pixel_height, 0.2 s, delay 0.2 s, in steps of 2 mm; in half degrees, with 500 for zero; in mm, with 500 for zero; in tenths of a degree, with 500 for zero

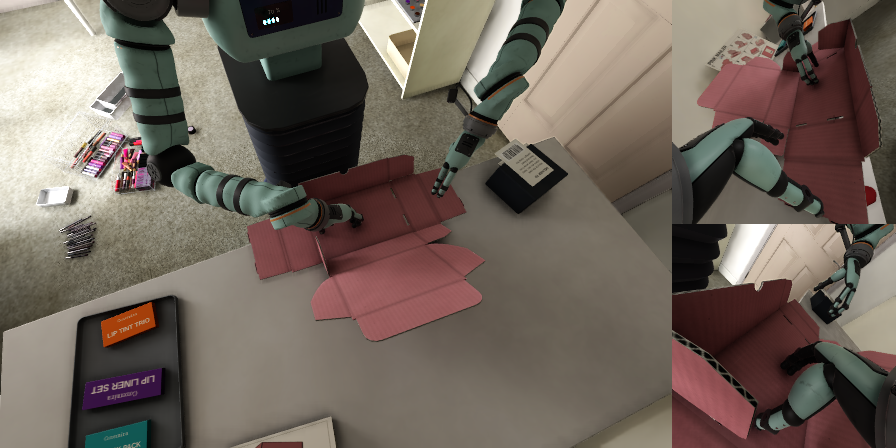R 6 659 286, 1 100 0, 96 -1 30, 63, tips 12 1 104, 18 76 105, 3 77 104. L 250 593 385, -1 100 1, 48 0 88, 81, tips 17 10 104, 18 -90 104, 4 -90 106. Base. Camera 1473, 0 91 40, 100 0 0

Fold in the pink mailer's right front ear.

R328229402500496501493t501506501i500498501m500499501 L444175439500500500500t496501500i500500500m500500500 B500500500
